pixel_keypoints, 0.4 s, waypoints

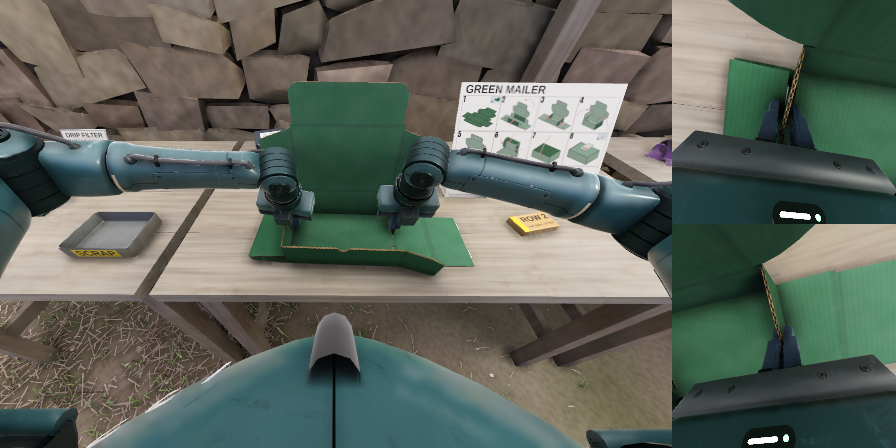R 142 -2 533, 1 44 90, 100 3 -3, 2. L -110 -8 558, -7 37 93, 99 14 2, 16. Base. Head 0 46. Camera 1206, 0 -70 -72

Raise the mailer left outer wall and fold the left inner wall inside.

R572457499554497501561497501 L449459501460495501451493501 B500500500 E499500
